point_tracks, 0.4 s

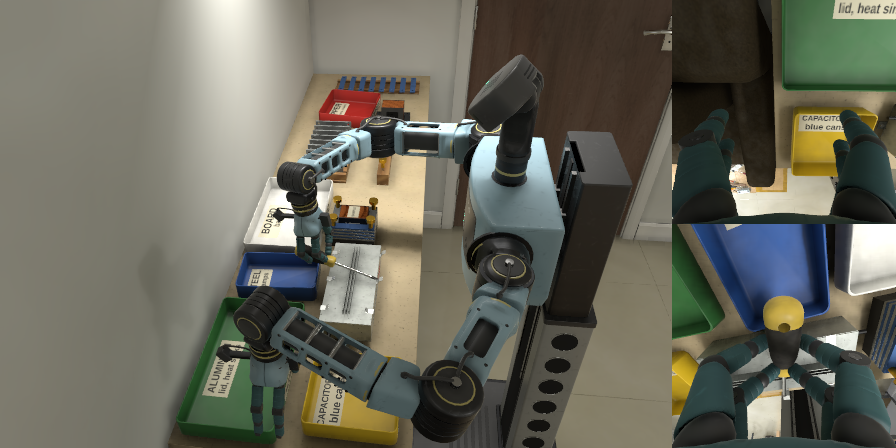R -41 73 1419, 21 79 57, 35 -60 72, 24, tips 19 -20 129, 19 20 130, -19 12 129, -19 -12 130. L -105 310 1051, 5 77 64, 15 -63 76, 112, tips 19 66 131, 19 -66 131, -19 -66 131, -19 66 131. Base. Camera 1069, -5 -77 -64
0: (306.6, 213.3, 1.350)
1: (314.9, 258.9, 1.403)
2: (321.6, 247.3, 1.435)
3: (0.019, -0.020, 0.129)
4: (0.019, 0.020, 0.130)
5: (-0.019, 0.012, 0.129)
6: (-0.019, -0.012, 0.130)
10: (268.4, 353.4, 0.975)
11: (284.1, 365.4, 1.101)
12: (267.8, 428.5, 1.001)
13: (0.019, 0.066, 0.131)
14: (0.019, -0.066, 0.131)
15: (-0.019, -0.066, 0.131)
16: (-0.019, 0.066, 0.131)
base: (0.000, 0.000, 0.000)

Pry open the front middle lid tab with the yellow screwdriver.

0: (306.3, 221.6, 1.254)
1: (301.9, 265.2, 1.323)
2: (306.9, 256.8, 1.344)
3: (0.018, 0.020, 0.103)
4: (0.019, -0.031, 0.070)
5: (-0.019, -0.034, 0.084)
6: (-0.018, 0.034, 0.089)
10: (268.3, 353.5, 0.975)
11: (283.9, 365.6, 1.101)
12: (267.6, 428.6, 1.001)
